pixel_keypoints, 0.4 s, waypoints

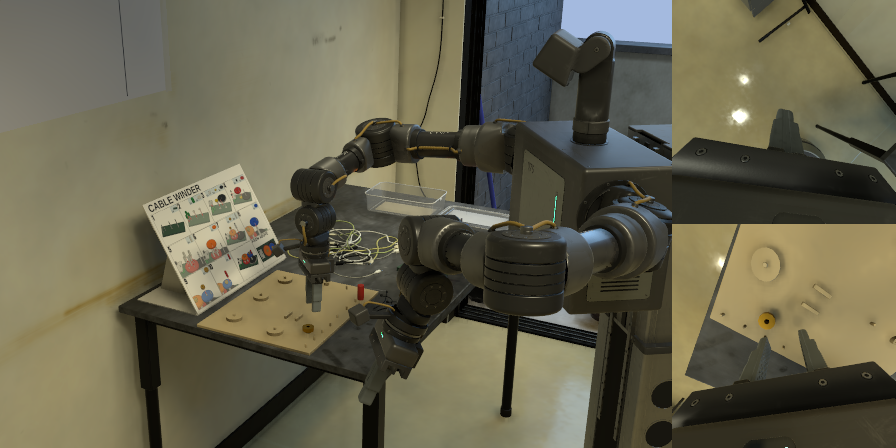R -54 185 1987, -3 95 32, -30 -32 90, 40. L 50 276 1354, -42 87 26, -12 -34 93, 0. Base. Camera 925, 0 -94 -34

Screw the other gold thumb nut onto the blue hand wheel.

R471567489475645490468629490 L562661500 B500500500
